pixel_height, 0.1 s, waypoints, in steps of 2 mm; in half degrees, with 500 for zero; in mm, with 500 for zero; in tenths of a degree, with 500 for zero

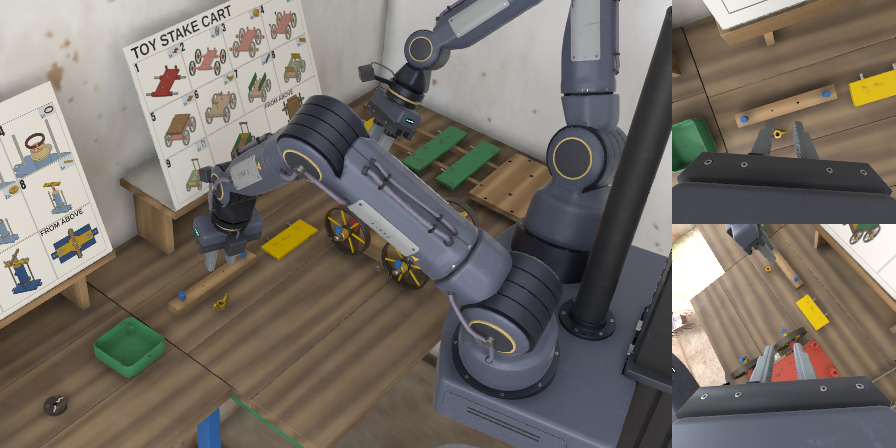R 115 953 1340, -40 87 -30, -37 14 92, 28. L -143 1081 1190, -17 96 21, 87 5 48, 28. Base. Camera 1967, 4 64 77, 100 -6 0

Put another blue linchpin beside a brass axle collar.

R337163507505512489500 L194271438507473501500 B500500500
